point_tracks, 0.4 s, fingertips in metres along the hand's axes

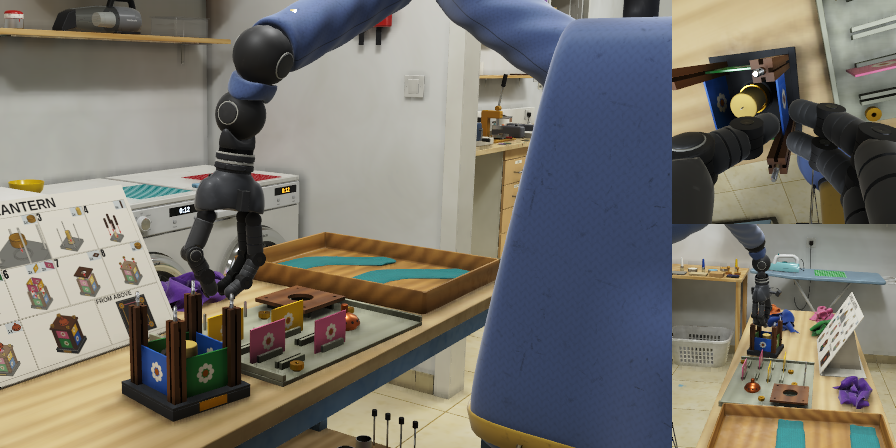R -181 93 1296, -14 98 12, 82 5 57, 6, tips 0 -15 176, 15 13 178, -15 13 178. Camera 506, 2 -98 -19
0: (228.2, 206.6, 1.282)
1: (211.2, 282.6, 1.289)
2: (226.2, 282.7, 1.303)
3 thumb: (0.000, -0.015, 0.176)
4 index: (0.015, 0.013, 0.178)
5 middle: (-0.015, 0.013, 0.178)

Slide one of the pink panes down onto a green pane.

0: (244.1, 209.7, 1.317)
1: (229.4, 282.6, 1.335)
2: (245.8, 283.5, 1.340)
3 thumb: (0.000, -0.016, 0.176)
